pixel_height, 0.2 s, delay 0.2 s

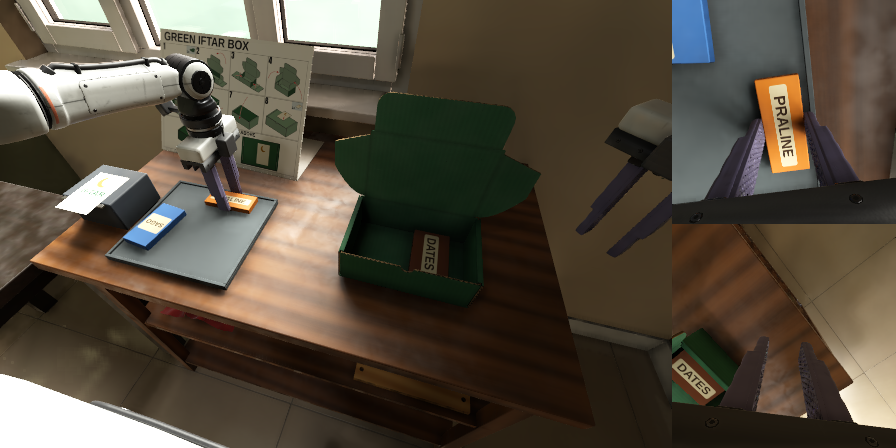R 375 316 273, -1 100 0, 46 0 -89, 34. L -239 450 502, 0 100 0, 26 0 96, 44. Base. Head 17 47. Camera 478, 0 73 68, 100 0 0

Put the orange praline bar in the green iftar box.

R603235162 L227189051500500500495 B500500500
